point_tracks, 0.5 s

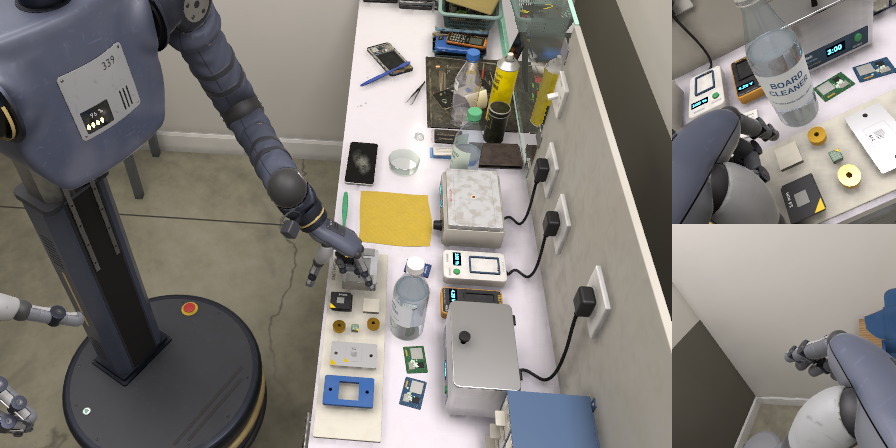R -293 144 676, 83 46 31, -13 71 -69, 96, tips 15 -12 123, 21 106 124, 4 106 125, -13 107 122, -28 104 102. L 9 115 1281, -3 86 51, -100 -6 5, 72, tips 15 12 123, 15 -106 124, 7 -43 74, -10 -40 66, -21 -39 60. Base. Camera 1097, 1 -68 -74
0: (-72.3, 314.8, 0.638)
1: (71.2, 317.9, 0.716)
2: (22.1, 415.6, 0.636)
3: (0.015, -0.012, 0.123)
4: (0.021, 0.106, 0.124)
5: (0.004, 0.106, 0.125)
6: (-0.013, 0.107, 0.122)
7: (-0.028, 0.104, 0.102)
10: (341.8, 229.7, 1.219)
11: (316.3, 281.1, 1.283)
12: (363.5, 284.1, 1.279)
13: (0.015, 0.012, 0.123)
14: (0.015, -0.106, 0.124)
15: (0.007, -0.043, 0.074)
16: (-0.010, -0.040, 0.066)
17: (-0.021, -0.039, 0.060)
base: (0.000, 0.000, 0.000)

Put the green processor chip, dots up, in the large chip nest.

10: (331.8, 240.4, 1.198)
11: (314.8, 283.1, 1.281)
12: (341.0, 292.5, 1.266)
13: (0.016, -0.014, 0.108)
14: (0.015, -0.083, 0.115)
15: (0.007, -0.043, 0.073)
